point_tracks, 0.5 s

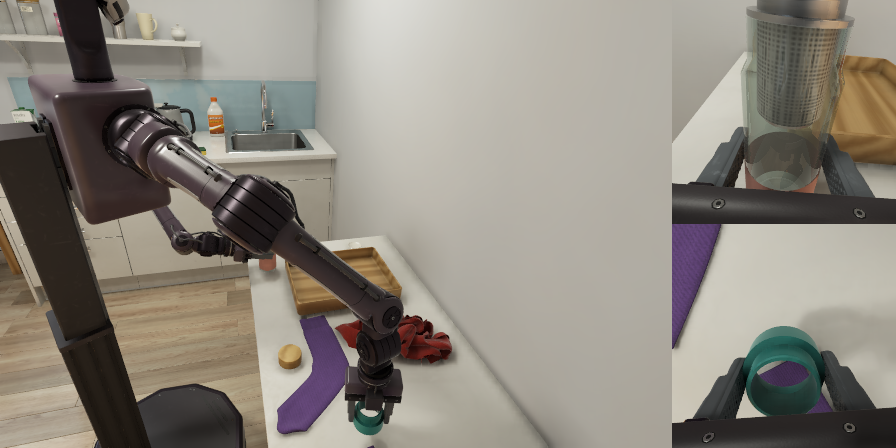R 70 405 776, -4 88 47, 100 5 0, 63. L -244 96 1316, 92 12 37, 28 47 -84, 61. Base. Camera 794, 5 -88 -47
0: (373.1, 375.3, 0.720)
1: (348.2, 413.3, 0.776)
2: (387.4, 415.3, 0.776)
10: (233.0, 246.5, 1.271)
11: (268.6, 255.9, 1.282)
12: (265.9, 243.9, 1.350)
base: (0.000, 0.000, 0.000)

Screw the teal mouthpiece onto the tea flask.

0: (373.0, 371.7, 0.719)
1: (350.2, 410.2, 0.775)
2: (384.8, 411.7, 0.775)
10: (233.1, 246.4, 1.271)
11: (268.5, 255.1, 1.286)
12: (266.0, 244.5, 1.346)
